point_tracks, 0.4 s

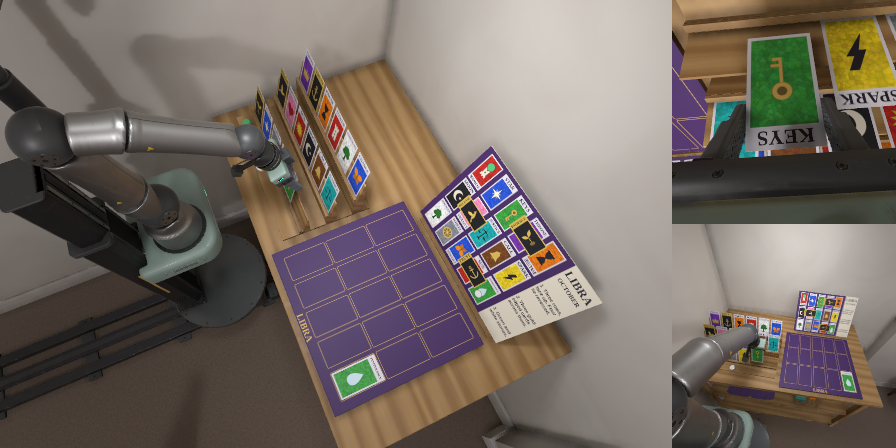R -119 -134 1048, 35 22 91, -38 -85 35, 67. Camera 1860, 0 -38 -92
0: (269.8, 158.3, 0.939)
1: (297.3, 187.5, 1.033)
2: (286.4, 162.0, 1.064)

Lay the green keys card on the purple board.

0: (284.3, 170.0, 0.875)
1: (311.6, 199.9, 0.970)
2: (299.9, 173.0, 1.000)
